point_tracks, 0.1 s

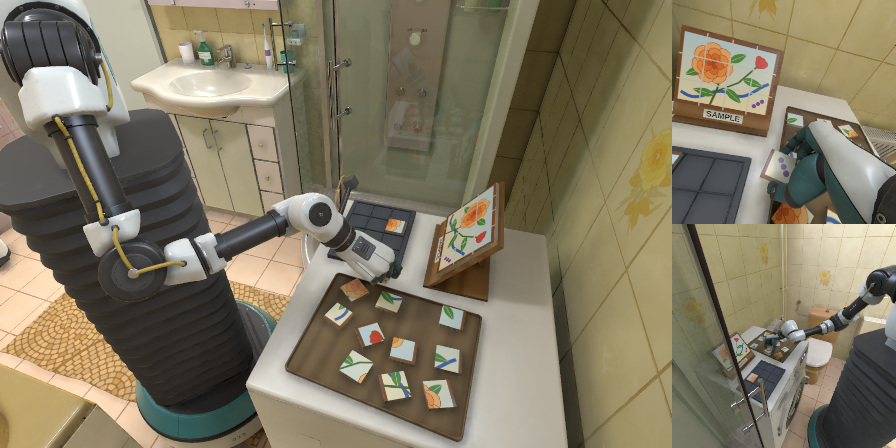R 100 98 806, 25 48 84, 83 34 -44, 28, tips 15 17 125, 14 74 125, 6 45 63, -10 43 56, -22 42 51. Base. Camera 674, -4 -75 -66
0: (372.1, 244.2, 0.705)
1: (371.7, 263.8, 0.816)
2: (391.3, 272.5, 0.795)
3: (0.015, 0.017, 0.125)
4: (0.014, 0.074, 0.125)
5: (0.006, 0.045, 0.063)
6: (-0.010, 0.043, 0.056)
7: (-0.022, 0.042, 0.051)
base: (0.000, 0.000, 0.000)

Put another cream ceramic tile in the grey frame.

0: (372.1, 239.0, 0.715)
1: (367.1, 259.7, 0.825)
2: (381.9, 262.2, 0.818)
3: (0.016, 0.032, 0.122)
4: (0.016, 0.059, 0.122)
6: (-0.010, 0.043, 0.055)
7: (-0.021, 0.041, 0.052)
